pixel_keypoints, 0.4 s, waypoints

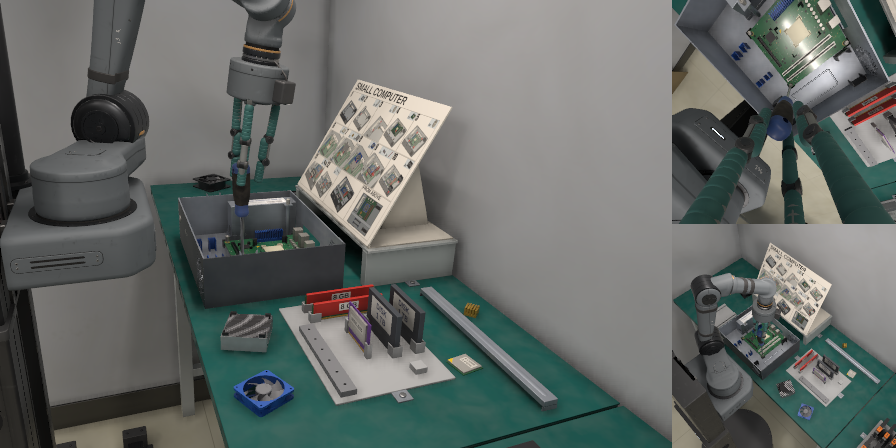R -165 -91 1008, -19 92 35, 89 1 45, 36. Base. Camera 491, 5 -93 -35

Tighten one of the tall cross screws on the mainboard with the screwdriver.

R412323514405425506409422500 B500500500
